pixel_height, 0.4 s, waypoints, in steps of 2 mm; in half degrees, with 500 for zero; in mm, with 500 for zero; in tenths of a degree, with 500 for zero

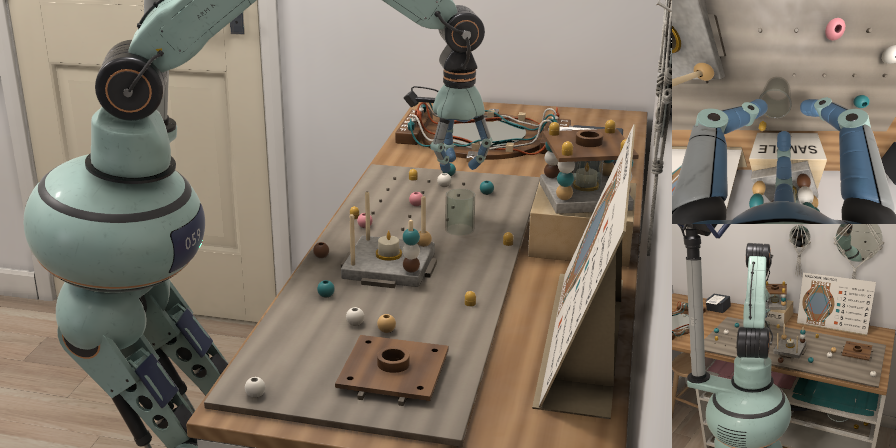R 206 712 1819, -1 100 -1, 72 2 69, 44, tips 0 -30 147, 26 15 146, -26 15 147. Base. Camera 1640, -1 42 91, 100 3 0

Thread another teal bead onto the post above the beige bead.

R487157439501500499500t500500500i500500500m500500500
